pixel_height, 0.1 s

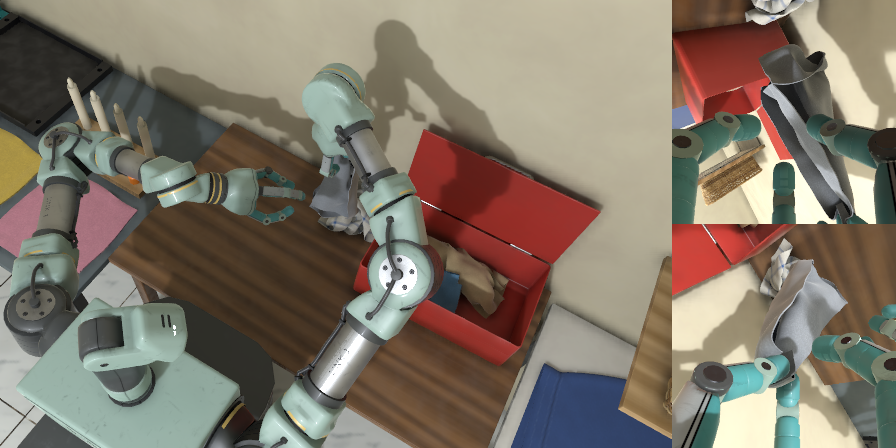R 102 867 682, 17 94 30, -99 17 3, 16, tips 0 -4 144, 28 16 146, -8 8 144. L 10 998 663, 88 42 22, -24 0 97, 40, tips 0 28 147, 24 -14 146, -24 -14 147. Base. Camera 1232, 9 85 52, 99 -10 0

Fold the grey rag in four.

R343152365500500500486t500508495i500500500m509490494 L294195231500505501501t500500500i501500500m500500500 B500500500
